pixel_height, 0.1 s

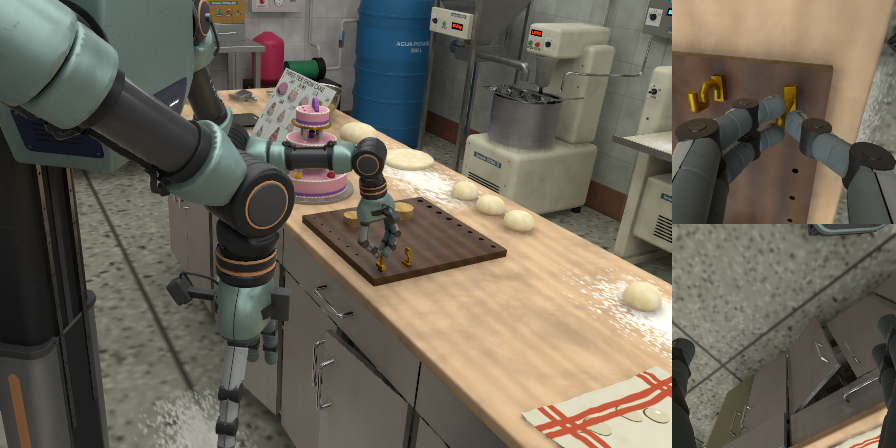R -72 460 558, 0 100 0, 13 0 99, 126, tips 0 -75 146, 12 74 147, -12 74 147. L 141 654 1304, 19 98 10, -86 21 -46, 0, tips 0 9 145, 12 -7 146, -12 -7 147. Base. Camera 727, 2 41 91, 100 -6 0

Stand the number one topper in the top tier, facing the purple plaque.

R245390266 L381237102500506500500t500495498i500504498m500505498 B500500500
